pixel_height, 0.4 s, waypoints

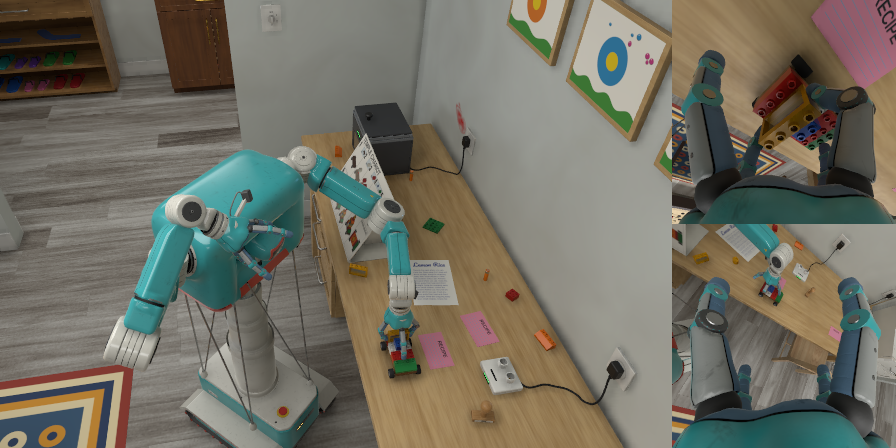R -149 879 898, 73 66 15, 6 16 -99, 126, tips 0 -73 123, 72 0 123, 0 72 123, -72 0 123. L 194 1343 1007, 3 100 -1, 99 -2 17, 56, tips 0 38 122, 76 0 121, 0 -32 122, -76 0 121. Base. Camera 1412, 1 67 75, 100 -1 0

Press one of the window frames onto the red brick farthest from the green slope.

R267249533r500500500 L396337056500500501485t500464483i500500500m500547467r500500500 B500500500
